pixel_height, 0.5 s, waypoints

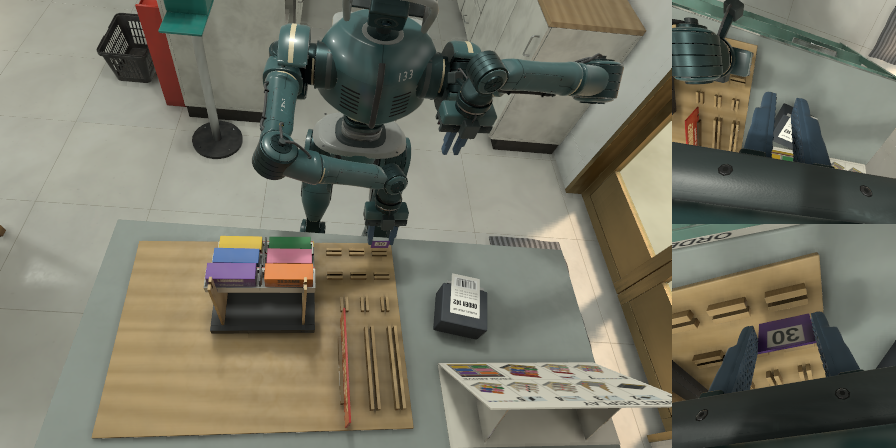R 213 1009 607, 2 97 -26, 100 -1 4, 49. L 325 701 673, -1 100 1, 100 1 5, 16. Base. Camera 1086, 7 84 54, 100 -9 0

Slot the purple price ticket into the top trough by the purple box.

R334229207500500500490 L450147385
